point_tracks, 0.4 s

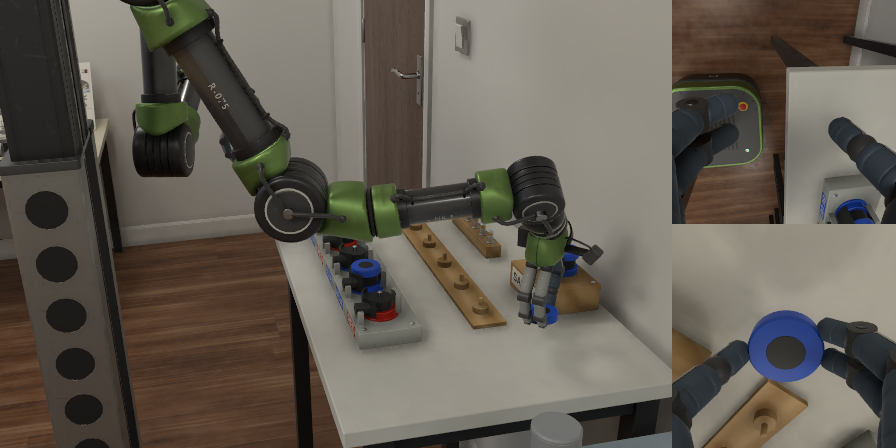R 329 134 1224, 4 92 39, -57 34 -75, 46, tips 0 -32 145, 12 30 147, -12 32 146. L -200 -168 1807, 17 90 39, 98 -20 4, 61, tips 0 40 145, 12 -39 147, -12 -39 146. Base. Camera 1510, -3 -92 -39
0: (546.8, 238.4, 1.178)
1: (549.1, 298.8, 1.249)
2: (534.1, 316.2, 1.199)
3: (0.000, -0.032, 0.145)
4: (0.012, 0.030, 0.147)
5: (-0.012, 0.032, 0.146)
10: (238.7, 102.4, 1.760)
11: (266.9, 148.2, 1.809)
12: (232.9, 155.1, 1.806)
13: (0.000, 0.040, 0.145)
14: (0.012, -0.039, 0.147)
15: (-0.012, -0.039, 0.146)
base: (0.000, 0.000, 0.000)

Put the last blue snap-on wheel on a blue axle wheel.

0: (471.7, 206.7, 1.247)
1: (469.6, 266.3, 1.317)
2: (468.7, 279.9, 1.270)
3: (0.000, -0.030, 0.145)
4: (0.012, 0.027, 0.146)
5: (-0.012, 0.032, 0.147)
10: (238.8, 102.4, 1.760)
11: (267.0, 148.2, 1.809)
12: (232.9, 155.1, 1.805)
